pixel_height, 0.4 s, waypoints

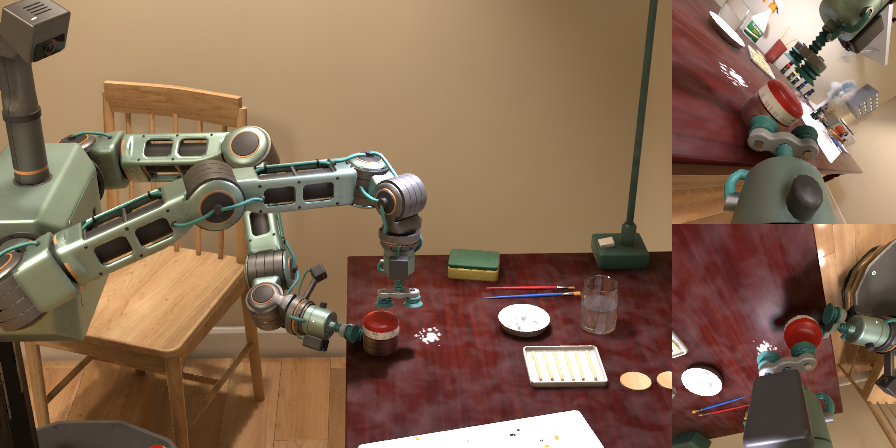R 81 1008 1620, -2 99 -17, -100 -1 7, 40. L 16 1064 1614, 87 2 -49, -40 -56 -73, 0. Camera 1094, -1 46 89, 100 3 0

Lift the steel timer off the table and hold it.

R379286152504496453500 L362303095499503499500
